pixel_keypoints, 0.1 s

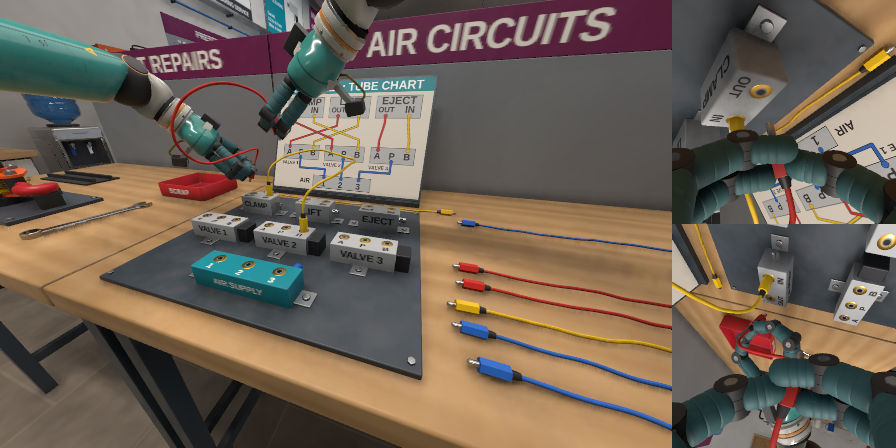R -96 -158 370, -63 43 65, -26 68 -69, 0, tips 0 -8 130, 12 0 128, -12 13 131. L -189 -117 505, 62 47 63, -27 -63 73, 0, tips 0 9 130, 12 -1 127, -12 -12 133. Base. Head 0 26. Camera 1060, 0 -90 -43

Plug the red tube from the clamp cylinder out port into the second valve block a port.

R483258499t500510494i500495496m500484490 L365374511417426510417432510t500490493i500501500m500512494
